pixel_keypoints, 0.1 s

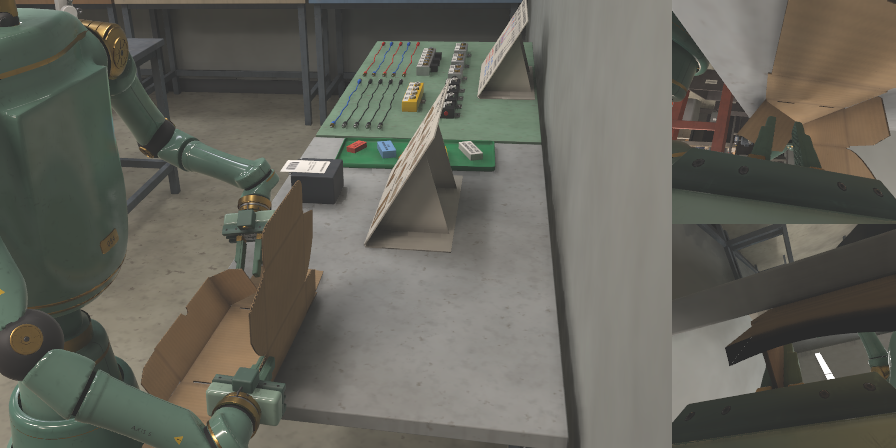R -113 228 1216, 22 -38 90, -98 -9 20, 3. L -173 92 1489, -4 90 -44, 97 -8 -25, 24. Base. Camera 805, -4 -89 -45

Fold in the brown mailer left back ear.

R405774499435710500424708499 L446479505446559508431559505 B500500500
